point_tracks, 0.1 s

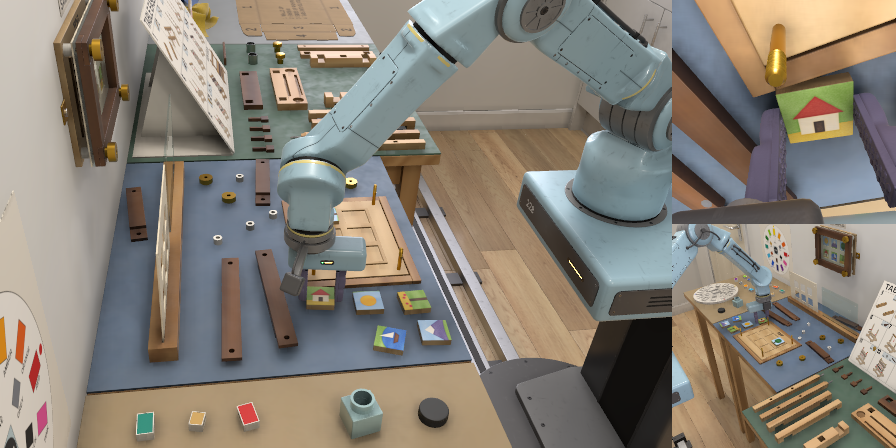R -41 96 961, -6 83 56, 100 4 5, 39. Base. Camera 640, 6 -82 -56
0: (309.5, 220.6, 0.893)
1: (285.3, 289.2, 0.959)
2: (326.8, 290.7, 0.962)
base: (0.000, 0.000, 0.000)

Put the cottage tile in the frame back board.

0: (308.9, 220.8, 0.894)
1: (287.7, 289.7, 0.960)
2: (324.4, 290.9, 0.963)
